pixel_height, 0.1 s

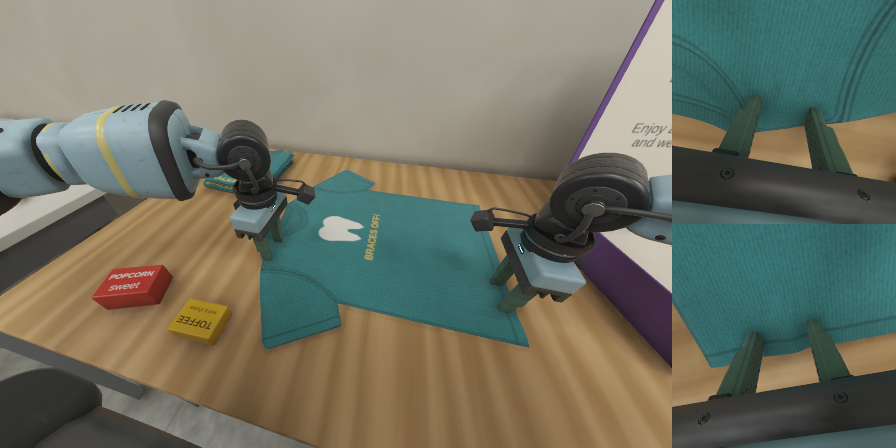R 289 347 210, 0 100 1, 25 -1 97, 42. L -133 347 319, 0 100 1, -24 1 -97, 42. Base. Head 15 42. Camera 361, 0 67 75, 100 0 0

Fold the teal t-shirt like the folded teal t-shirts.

R501292009500500500503 L272246009499500500503 B500500500
